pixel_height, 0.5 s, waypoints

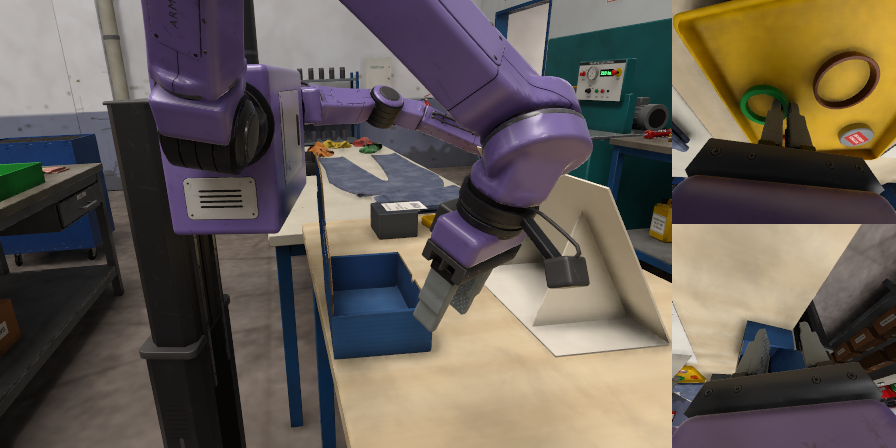R 111 239 422, -24 93 29, -78 0 -62, 44. L 386 393 1206, -22 98 1, -4 0 -100, 11. Base. Camera 413, -1 31 95, 100 4 0

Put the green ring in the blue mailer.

L462189117500498500498 B500500500
